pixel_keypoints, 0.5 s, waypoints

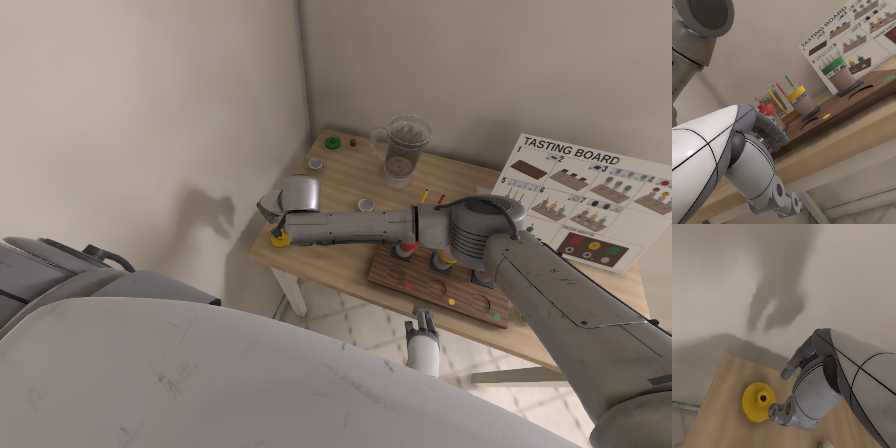R -165 3 751, 0 53 85, -79 -51 32, 22, tips 14 24 134, 16 78 135, 7 47 80, -11 44 71. L 205 267 663, 7 -6 100, -10 99 6, 69, tips 12 -8 134, 26 -93 135, 7 -93 136, -11 -43 71. Base. Head 21 58. Camera 727, 0 -52 -85

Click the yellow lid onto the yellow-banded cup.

R431462501447507500434493503t500500500i500500500m500500499r500500500 L594697500t500500500i500500500m500500500r500499499 B500500500 E499499
